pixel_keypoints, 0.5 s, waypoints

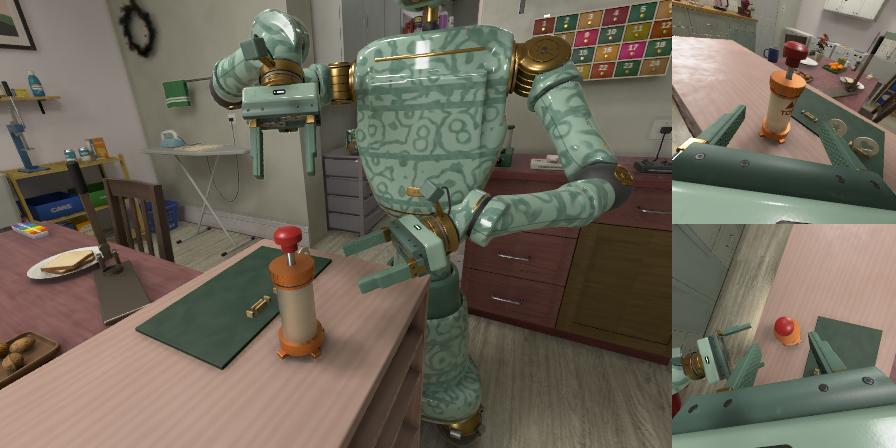R -75 -82 454, 5 99 -16, -100 6 3, 66. L 34 64 485, -93 35 -3, -17 -37 92, 102. Base. Camera 379, -6 -92 -38

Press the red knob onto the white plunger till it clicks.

done
